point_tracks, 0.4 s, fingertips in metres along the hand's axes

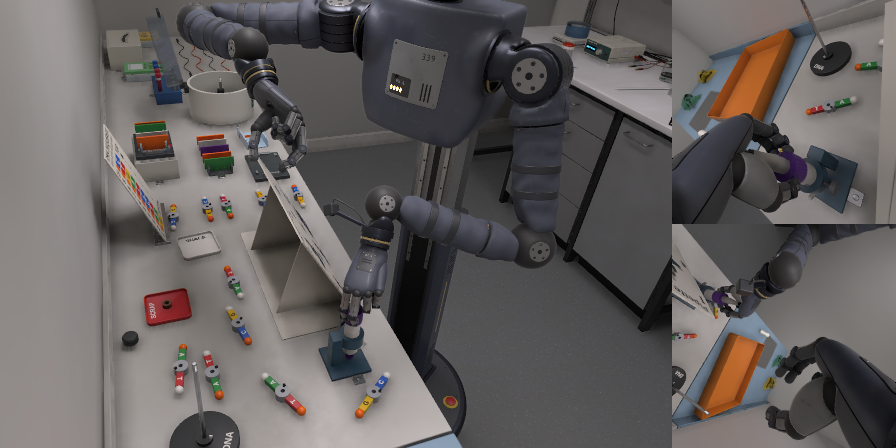R -117 -114 950, -27 91 -32, 96 29 2, 37, tips 15 20 124, 24 72 126, 6 73 125, -10 40 66, -22 39 60. L 36 173 1079, -5 82 57, 31 -53 79, 27, tips 15 -26 124, 24 -68 125, 5 -68 125, -10 -40 63, -22 -39 57. Base. Camera 902, 6 -82 -57
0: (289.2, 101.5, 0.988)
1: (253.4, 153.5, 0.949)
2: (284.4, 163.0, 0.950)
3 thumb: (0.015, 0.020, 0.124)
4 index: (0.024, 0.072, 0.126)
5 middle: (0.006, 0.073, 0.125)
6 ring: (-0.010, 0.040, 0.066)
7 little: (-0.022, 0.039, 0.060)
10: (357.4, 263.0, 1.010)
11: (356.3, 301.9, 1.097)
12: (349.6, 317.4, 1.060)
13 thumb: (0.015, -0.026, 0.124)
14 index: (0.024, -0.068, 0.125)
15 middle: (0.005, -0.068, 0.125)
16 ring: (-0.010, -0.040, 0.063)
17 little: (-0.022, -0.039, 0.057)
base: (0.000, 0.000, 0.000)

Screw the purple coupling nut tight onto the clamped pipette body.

0: (289.3, 101.9, 0.987)
1: (253.5, 153.9, 0.949)
2: (284.4, 163.4, 0.950)
4 index: (0.024, 0.073, 0.126)
5 middle: (0.006, 0.072, 0.125)
6 ring: (-0.010, 0.040, 0.067)
10: (357.6, 262.8, 1.009)
11: (360.3, 307.5, 1.083)
12: (345.4, 311.0, 1.072)
13 thumb: (0.020, -0.066, 0.106)
14 index: (0.021, -0.046, 0.118)
15 middle: (0.005, -0.048, 0.117)
16 ring: (-0.010, -0.040, 0.059)
17 little: (-0.021, -0.040, 0.054)
